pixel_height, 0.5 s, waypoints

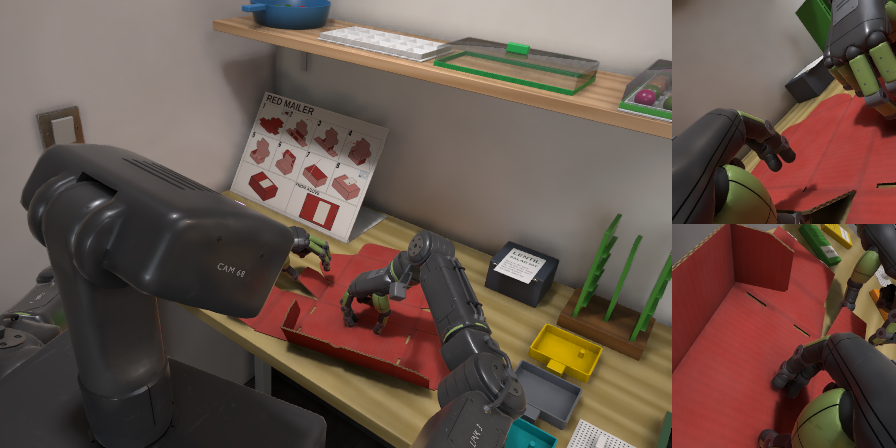R 97 697 821, 1 100 1, -89 1 46, 37, tips 15 21 125, 24 73 125, 6 73 125, -10 40 66, -21 39 59. L -11 668 951, 55 83 12, -81 56 -17, 43, tips 15 -18 124, 24 -76 126, 6 -75 125, -10 -40 66, -21 -39 59. Base. Camera 715, 3 50 87, 100 -6 0

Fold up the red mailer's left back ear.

R365330000498500497505t501500500i500510502m500500500l500500500 L333267068500500500499t500499500i500500499r500500500l499500499 B500500500
